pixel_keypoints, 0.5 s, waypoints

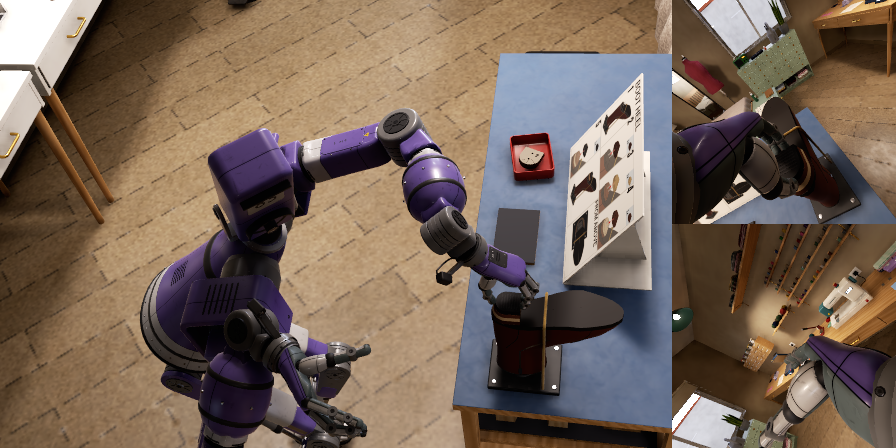R 36 243 1306, 96 -5 -27, -10 85 -52, 96, tips 15 -12 123, 21 106 124, 4 106 125, -13 107 122. L 330 147 1697, 18 62 76, -97 -2 24, 44, tips 15 -21 124, 24 -79 125, 6 -80 125, -10 -43 56. Base. Camera 1711, -17 -62 -77

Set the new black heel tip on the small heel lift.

R447741500 L666557500648610501687612499t500507500i500494500m500495500r500500501 B500501500
